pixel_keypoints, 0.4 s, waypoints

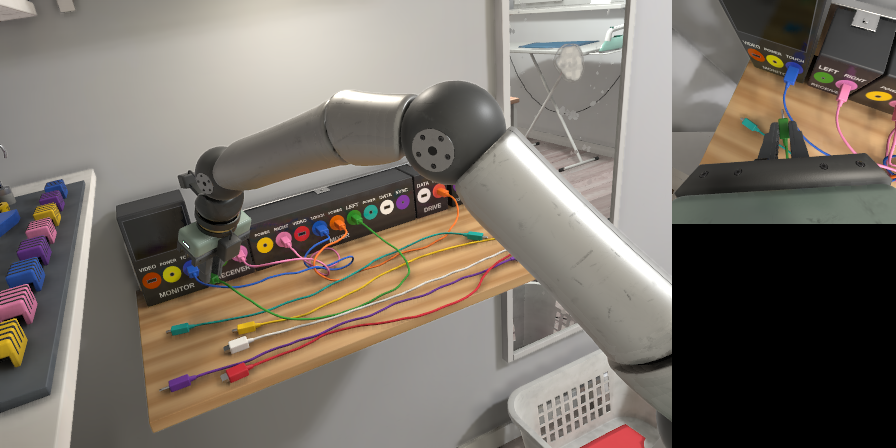R -218 84 878, -24 70 67, 65 -39 65, 14. Base. Camera 482, -15 -90 -40

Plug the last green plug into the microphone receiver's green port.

R381503547383566566393561548 B500500500
